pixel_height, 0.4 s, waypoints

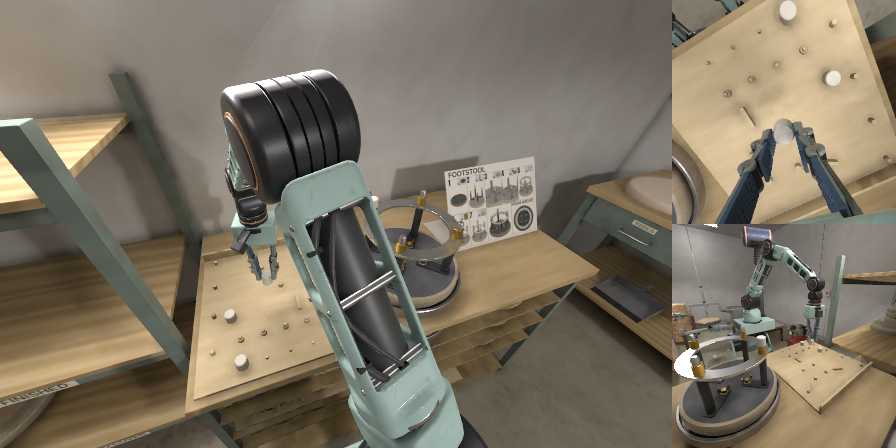R -191 536 482, -1 100 0, -100 -1 -9, 28. Base. Camera 681, 0 61 79, 100 0 0

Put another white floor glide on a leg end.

R311251213499500499472 B500500500
